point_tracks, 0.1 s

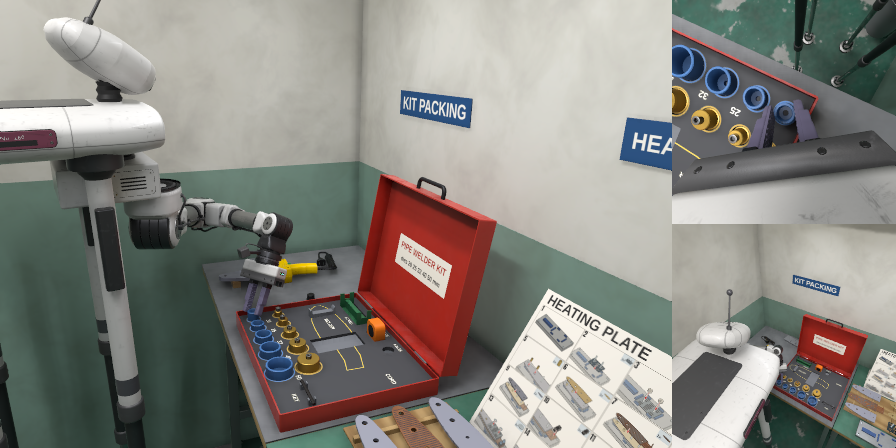R -215 221 1348, -27 95 -14, -85 -17 49, 28. Base. Camera 676, 1 -95 -30
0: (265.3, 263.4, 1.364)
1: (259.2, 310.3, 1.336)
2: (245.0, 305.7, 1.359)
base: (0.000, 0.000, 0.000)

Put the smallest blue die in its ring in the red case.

0: (265.4, 266.7, 1.367)
1: (255.2, 312.2, 1.346)
2: (249.2, 310.3, 1.355)
